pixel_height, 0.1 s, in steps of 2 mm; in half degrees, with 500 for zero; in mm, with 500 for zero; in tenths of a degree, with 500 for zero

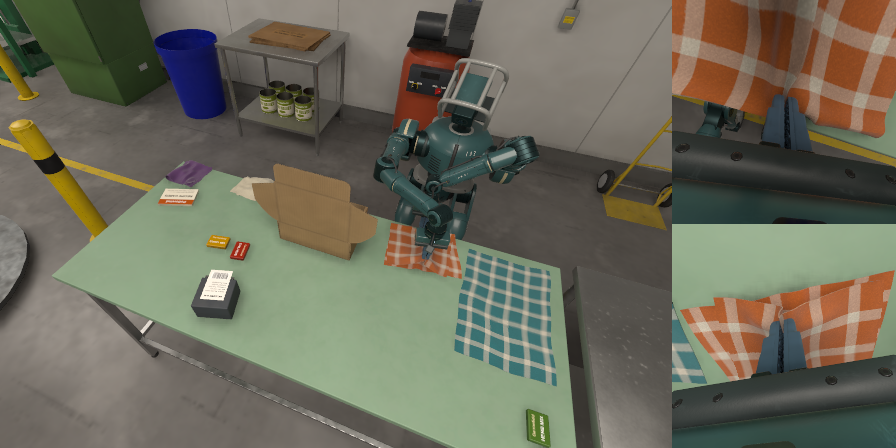R 351 967 736, 0 100 -1, -99 0 16, 3. L 377 1010 907, -4 98 -20, -97 0 23, 3. Base. Camera 1857, 2 74 68, 100 -2 0

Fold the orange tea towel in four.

R428252445500500500502 L421229418500500500503 B500500500
